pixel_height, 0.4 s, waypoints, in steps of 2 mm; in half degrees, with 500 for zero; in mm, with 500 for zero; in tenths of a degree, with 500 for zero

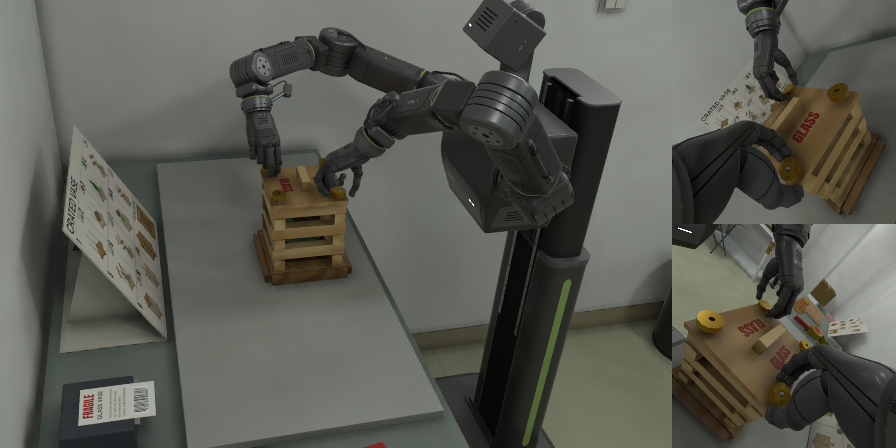R -102 736 1393, 0 100 0, 33 0 -94, 32, tips 12 17 105, 20 61 105, 5 62 105, -8 34 55, -18 32 50. L 44 734 1304, 0 100 0, 100 0 -8, 37, tips 12 -15 104, 20 -64 105, 5 -64 105, -8 -34 55, -18 -33 49. Base. Camera 1788, 3 53 85, 100 -5 0

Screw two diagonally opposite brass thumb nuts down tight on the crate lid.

R269166526500500500499t500500500r500500500l501500499 L339181538499482500499t500500500i500499500m500500500r500500499l500500501 B500500500
